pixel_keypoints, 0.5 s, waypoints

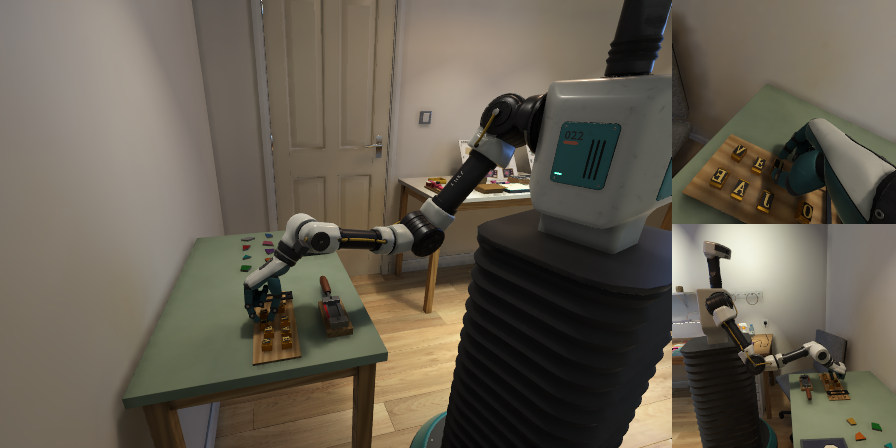R -169 215 722, 3 100 7, -97 5 -22, 7, tips 15 31 124, 15 62 125, 6 44 74, -10 40 66, -21 39 59. Camera 1280, 0 -93 -36

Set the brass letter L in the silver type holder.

R424565504432639503423641505t500500500i500497501m500500500r500500500l500500500
